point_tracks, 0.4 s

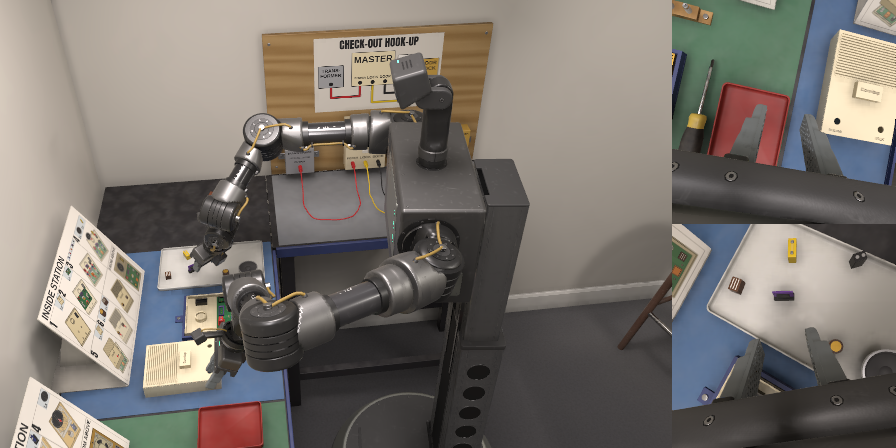R -374 111 1918, -38 45 81, 67 -47 57, 44. L -281 342 1524, -47 72 51, -13 -63 77, 36. Base. Camera 1382, 0 -78 -63
0: (213.1, 244.0, 1.821)
1: (194.5, 267.5, 1.900)
2: (212.0, 256.3, 1.937)
10: (231.3, 340.9, 1.463)
11: (210.6, 364.8, 1.546)
12: (210.5, 384.6, 1.503)
base: (0.000, 0.000, 0.000)

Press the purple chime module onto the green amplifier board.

0: (199.3, 242.9, 1.852)
1: (183.7, 262.6, 1.942)
2: (203.6, 253.9, 1.971)
10: (231.3, 341.0, 1.463)
11: (210.6, 364.9, 1.546)
12: (210.4, 384.7, 1.503)
